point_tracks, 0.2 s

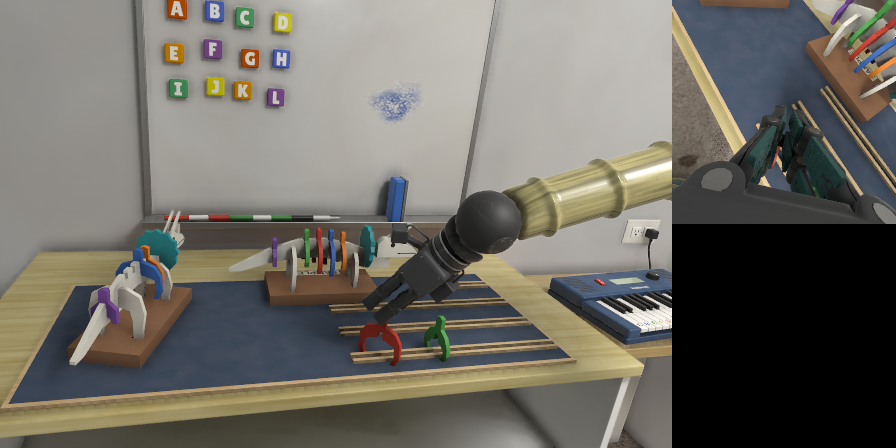R 74 133 791, -58 59 56, 53 -24 81, 7. Base. Camera 485, 8 -94 -33
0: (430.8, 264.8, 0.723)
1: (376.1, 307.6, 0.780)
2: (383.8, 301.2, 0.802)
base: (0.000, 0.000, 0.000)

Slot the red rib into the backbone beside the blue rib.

0: (430.7, 264.9, 0.723)
1: (377.1, 306.8, 0.783)
2: (382.7, 302.1, 0.799)
